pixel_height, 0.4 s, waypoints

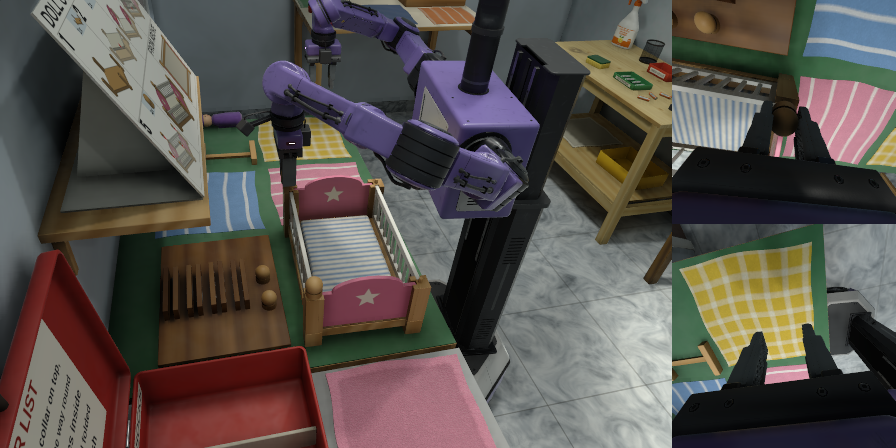R -8 632 1410, 0 100 0, 98 0 21, 43. L -70 625 920, 0 100 0, -21 0 98, 29. Base. Camera 793, 3 63 77, 100 -5 0

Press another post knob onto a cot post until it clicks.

R321083162 L289177159500500500490 B500500500
